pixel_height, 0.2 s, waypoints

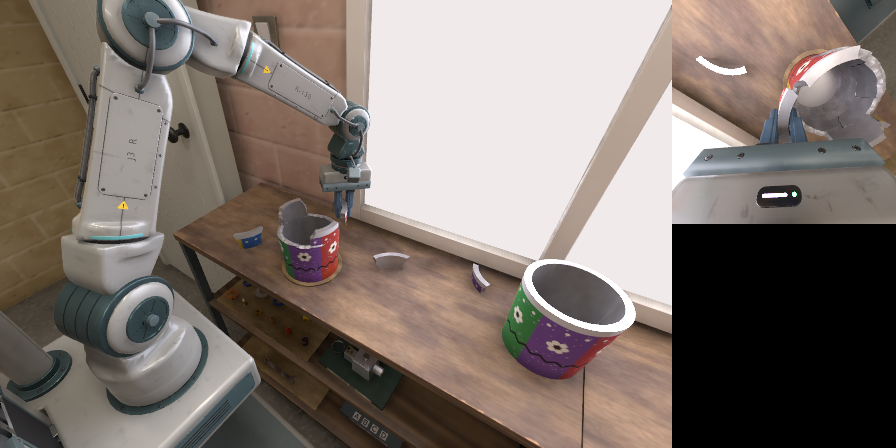R 6 422 611, -6 100 -1, -97 -6 -23, 13. Camera 579, -1 60 80, 100 2 0

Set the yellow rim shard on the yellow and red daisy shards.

R338213154500499500487
